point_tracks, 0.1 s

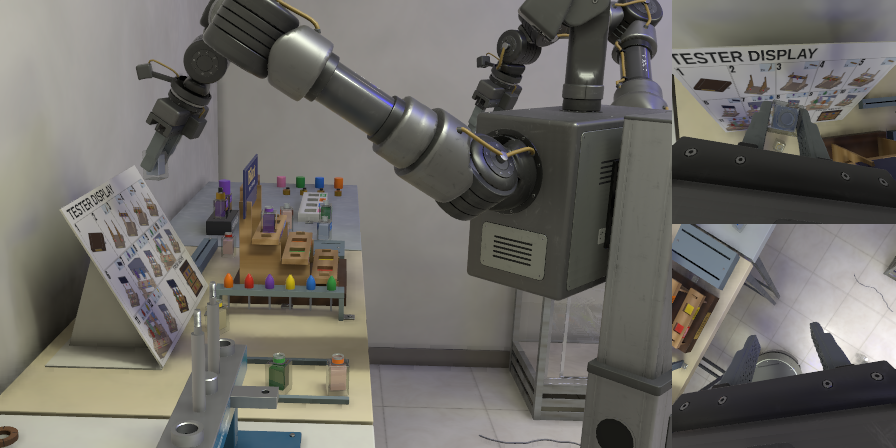R 334 -218 1749, -31 80 51, 73 -15 67, 62. L -315 -109 1315, -51 79 35, 30 -22 93, 32. Base. Camera 529, 2 -97 -24
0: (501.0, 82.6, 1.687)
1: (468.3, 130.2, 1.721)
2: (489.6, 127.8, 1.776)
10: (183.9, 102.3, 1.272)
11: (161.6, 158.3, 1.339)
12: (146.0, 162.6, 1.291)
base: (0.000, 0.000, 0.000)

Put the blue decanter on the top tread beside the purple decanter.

0: (501.5, 82.6, 1.688)
1: (468.7, 130.1, 1.722)
2: (490.0, 127.9, 1.777)
10: (204.3, 91.7, 1.339)
11: (174.1, 147.2, 1.381)
12: (170.4, 148.8, 1.362)
base: (0.000, 0.000, -0.001)
